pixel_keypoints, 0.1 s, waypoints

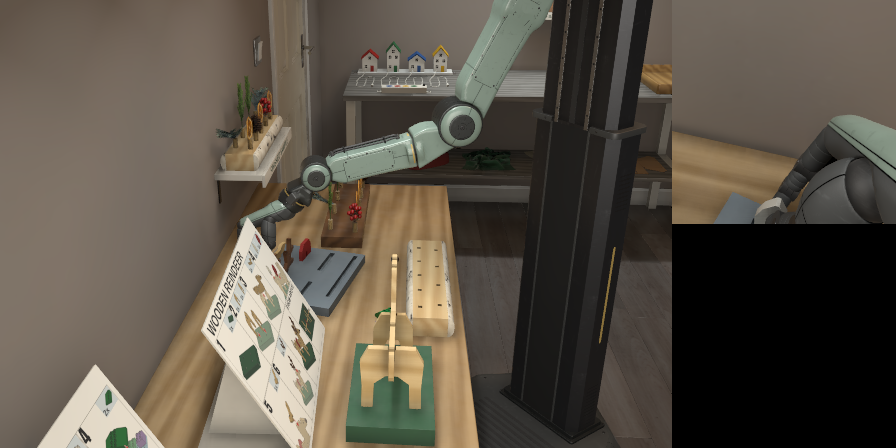R -192 97 1677, -10 99 9, -94 -12 30, 0, tips 20 45 149, 22 68 150, 8 53 85, -13 49 76. Base. Camera 834, -2 -91 -41

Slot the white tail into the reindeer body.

R421471495421547494413545494t501512496i502489496m500500495r500501496 B500500500
